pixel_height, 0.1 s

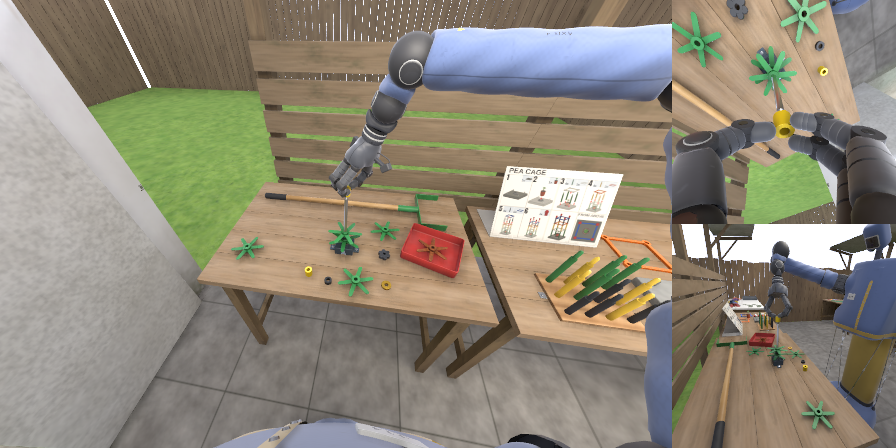R 32 399 581, -33 94 11, -70 -17 -69, 15, tips 0 -21 159, 15 16 161, -15 16 161. Base. Head 1 43. Camera 684, 0 69 73, 100 0 0

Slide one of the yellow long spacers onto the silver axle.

R346190280500500500486t500507496i500493497m500493495 B500500500 E499500
